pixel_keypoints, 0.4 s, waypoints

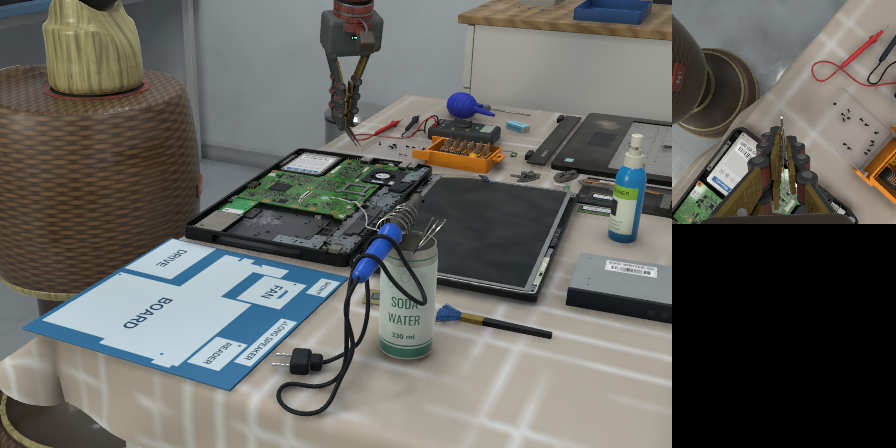R 14 -186 1419, -7 82 57, 95 -11 28, 5. Base. Camera 457, 1 -92 -39

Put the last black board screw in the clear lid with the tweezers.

R461255457463352470479356456 B500500500
